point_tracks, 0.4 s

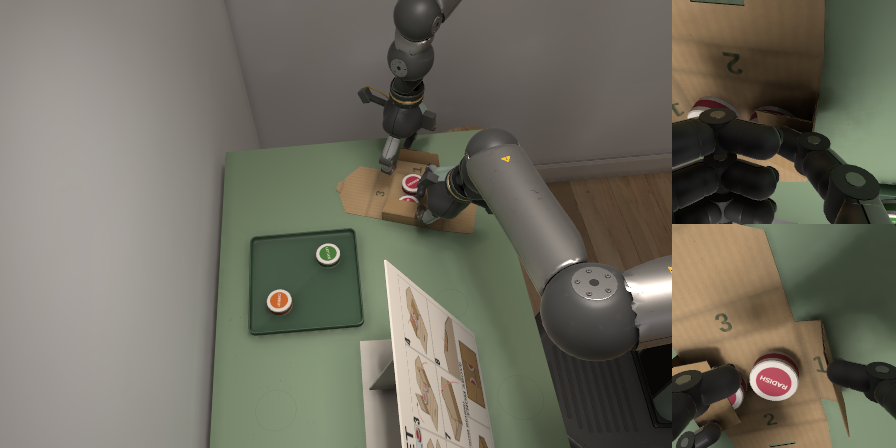R 124 -130 1170, 1 62 79, 50 -68 53, 51, tips 0 -35 132, 23 103 129, 0 33 133, -23 101 130. L 162 -29 1119, -28 23 93, -34 88 -32, 0, tips 0 0 145, 23 -11 108, 0 -11 108, -23 -11 108. Camera 955, -6 -56 -82
0: (403.8, 109.1, 1.075)
1: (390.4, 168.0, 1.151)
2: (406.5, 145.2, 1.189)
3: (0.000, -0.035, 0.132)
4: (0.023, 0.103, 0.129)
5: (0.000, 0.033, 0.133)
6: (-0.023, 0.101, 0.130)
10: (451.7, 189.2, 1.007)
11: (420.5, 212.0, 1.116)
12: (423.7, 202.6, 1.122)
13: (0.000, 0.000, 0.145)
14: (0.023, -0.011, 0.108)
15: (0.000, -0.011, 0.108)
16: (-0.023, -0.011, 0.108)

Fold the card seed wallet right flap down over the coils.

0: (399.3, 123.3, 1.077)
1: (392.8, 179.2, 1.159)
2: (404.4, 152.8, 1.193)
3: (0.000, -0.036, 0.132)
4: (0.023, 0.102, 0.129)
5: (0.000, 0.032, 0.133)
6: (-0.023, 0.103, 0.129)
10: (450.3, 192.6, 1.013)
11: (419.0, 217.4, 1.120)
12: (423.5, 204.2, 1.129)
13: (0.000, 0.015, 0.151)
14: (0.023, -0.011, 0.109)
15: (0.000, -0.012, 0.108)
16: (-0.023, -0.011, 0.109)
